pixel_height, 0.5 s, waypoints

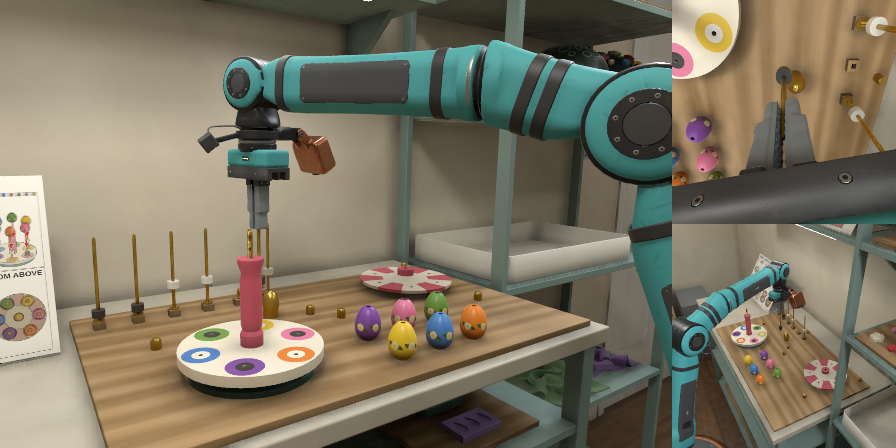R -130 127 829, 0 100 1, -71 -1 70, 5. Base. Camera 318, 0 16 99, 100 -1 0

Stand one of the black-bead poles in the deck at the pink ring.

R292235190499482499495 B500500500
